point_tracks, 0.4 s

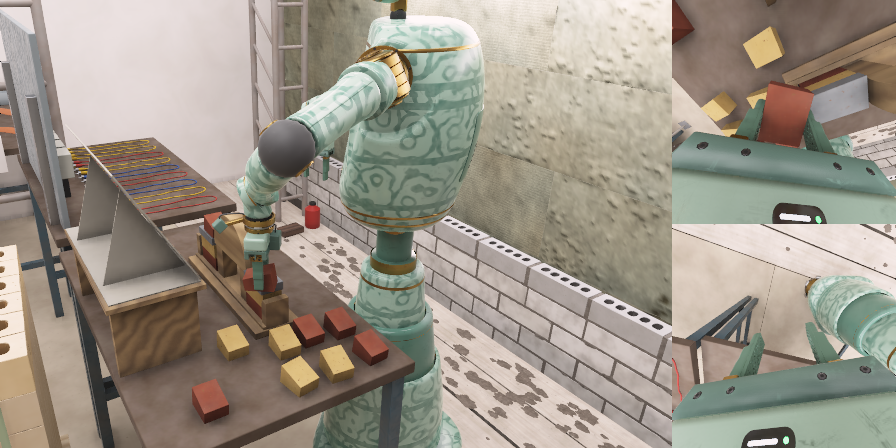R -66 -160 1864, -2 91 40, 89 20 -41, 59. L -166 120 1281, -2 91 41, 7 -41 91, 50. Base. Camera 800, 2 -91 -41
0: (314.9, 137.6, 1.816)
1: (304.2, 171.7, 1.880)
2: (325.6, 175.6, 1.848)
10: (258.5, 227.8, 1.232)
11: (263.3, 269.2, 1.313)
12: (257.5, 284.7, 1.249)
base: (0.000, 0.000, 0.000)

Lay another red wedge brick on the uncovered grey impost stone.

0: (314.9, 137.6, 1.816)
1: (304.2, 171.7, 1.880)
2: (325.6, 175.7, 1.848)
10: (258.9, 217.2, 1.281)
11: (270.0, 259.8, 1.353)
12: (251.2, 269.9, 1.307)
